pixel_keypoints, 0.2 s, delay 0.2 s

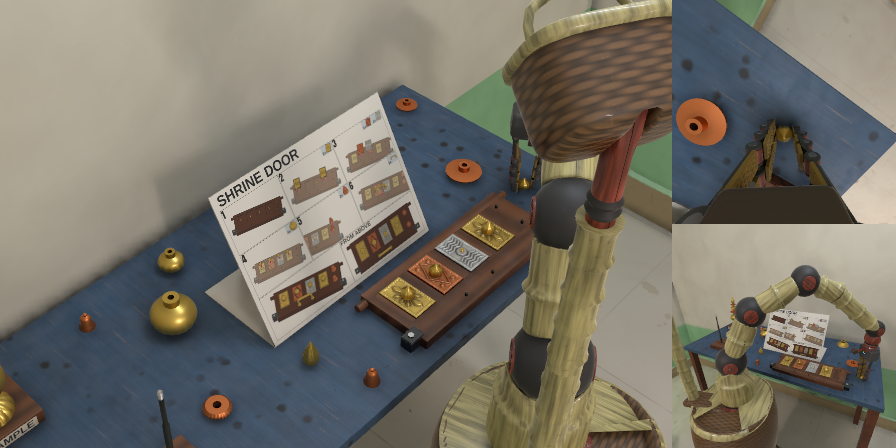R 392 -94 2144, -1 73 68, 99 10 -8, 25. Base. Camera 1422, 1 -73 -69

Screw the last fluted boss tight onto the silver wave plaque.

R695353494678422494695423495 B500500500
